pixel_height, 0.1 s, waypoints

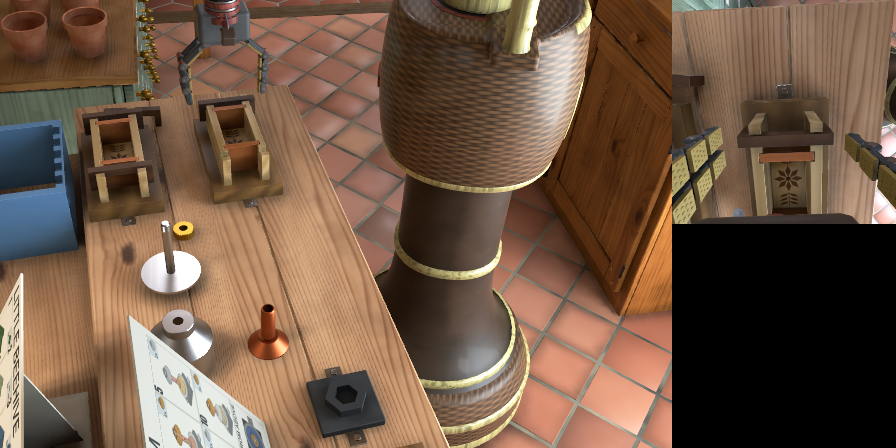R -171 842 1311, -1 100 0, 96 1 28, 126. Base. Camera 941, 3 66 75, 100 -5 0

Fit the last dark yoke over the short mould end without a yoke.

R203084113500500499500 B500499500
